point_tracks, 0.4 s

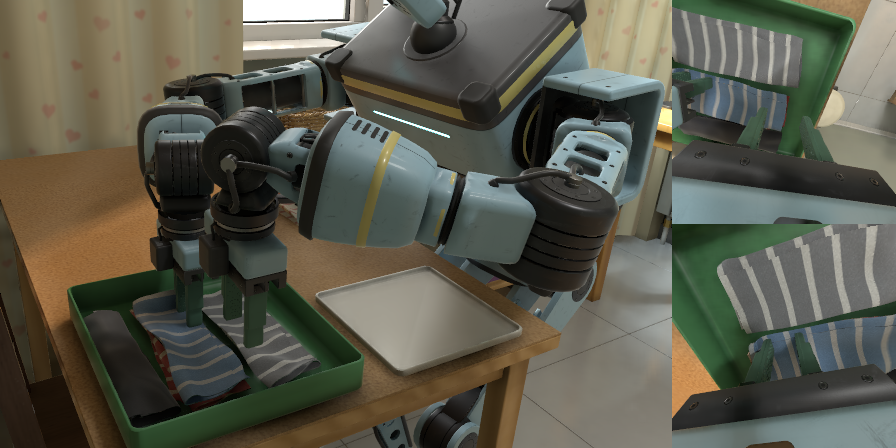R -202 118 920, -7 91 42, 51 39 -77, 31. L -105 110 754, -8 88 46, 51 43 -74, 46. Base. Camera 506, 5 -92 -40
0: (185.5, 230.4, 0.869)
1: (181.8, 300.1, 0.939)
2: (194.4, 318.2, 0.900)
10: (243.4, 226.9, 0.698)
11: (254.3, 337.3, 0.729)
12: (230.0, 305.4, 0.778)
base: (0.000, 0.000, 0.000)

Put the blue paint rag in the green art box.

0: (183.7, 229.7, 0.875)
1: (178.6, 296.7, 0.950)
2: (194.1, 319.3, 0.901)
10: (243.2, 227.1, 0.698)
11: (254.1, 337.4, 0.729)
12: (229.9, 305.5, 0.778)
